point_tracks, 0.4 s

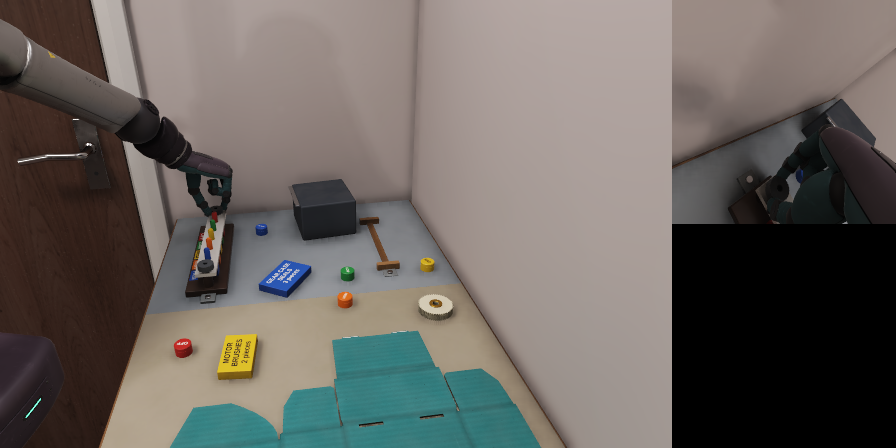R -242 -34 1025, 6 88 47, 81 -32 50, 10, tips 14 30 124, 16 64 126, 7 45 63, -10 43 56, -22 42 51. Base. Camera 483, -3 -89 -45
0: (203.6, 149.3, 0.968)
1: (207.5, 208.2, 1.018)
2: (221.2, 203.6, 1.033)
3: (0.014, 0.030, 0.124)
4: (0.016, 0.064, 0.126)
5: (0.007, 0.045, 0.063)
6: (-0.010, 0.043, 0.056)
7: (-0.022, 0.042, 0.051)
base: (0.000, 0.000, 0.000)

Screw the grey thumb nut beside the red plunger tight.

0: (203.6, 149.2, 0.969)
1: (205.0, 208.9, 1.016)
2: (223.5, 202.8, 1.035)
3: (0.015, 0.022, 0.124)
4: (0.016, 0.071, 0.126)
5: (0.007, 0.044, 0.067)
6: (-0.010, 0.041, 0.058)
7: (-0.021, 0.040, 0.053)
